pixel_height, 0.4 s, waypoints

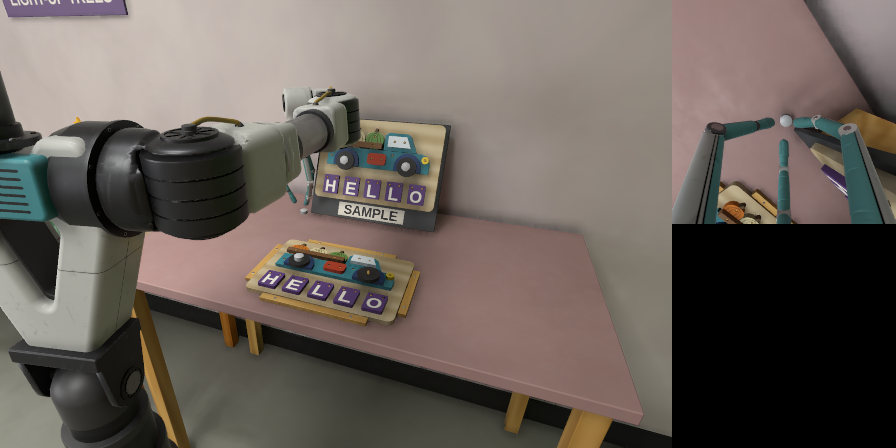R -110 498 1109, 0 100 -2, 100 0 0, 33, tips 0 -23 200, 20 12 199, -20 11 199. Base. Camera 546, -1 47 88, 100 1 0

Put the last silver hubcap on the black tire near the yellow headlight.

R303209011502498501499i500500500m500500500
